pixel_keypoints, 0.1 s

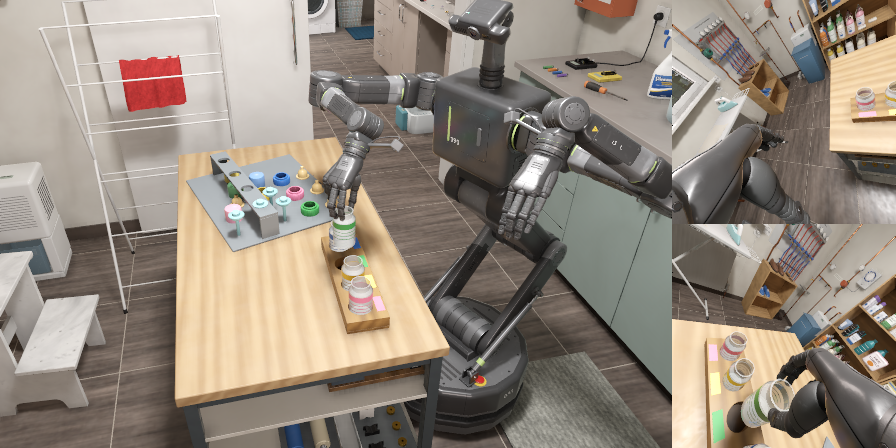R 22 -33 1396, -4 88 47, -54 38 -75, 39, tips 15 18 124, 24 72 125, 6 74 125, -10 42 56, -22 42 51. L 377 -14 1150, 2 83 56, 65 -43 62, 96, tips 15 12 123, 21 -106 124, 4 -106 125, -13 -107 122, -28 -104 102. Base. Camera 950, -2 -83 -55

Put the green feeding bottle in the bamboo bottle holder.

R511433515513493510504504517t501522495i498490498m499488497r499500501l500500500 L689411500
